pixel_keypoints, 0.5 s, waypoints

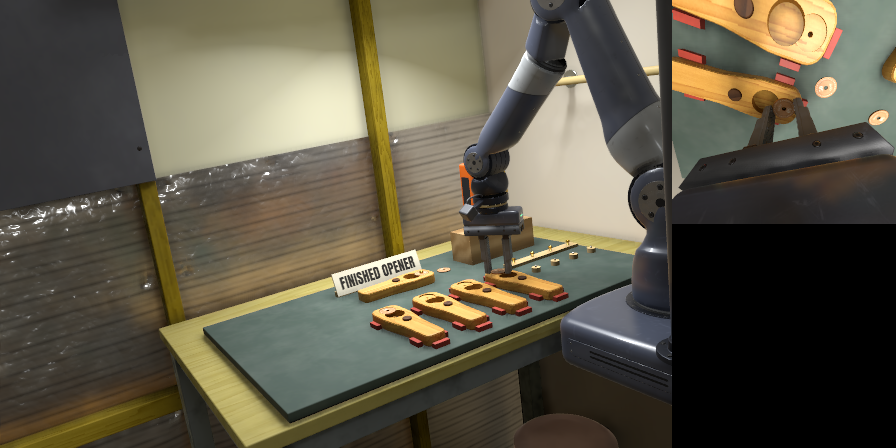R 331 87 1239, 16 96 21, -87 4 48, 30. Base. Camera 437, -15 -97 -20

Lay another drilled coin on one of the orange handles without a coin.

R654475500675560497644560503
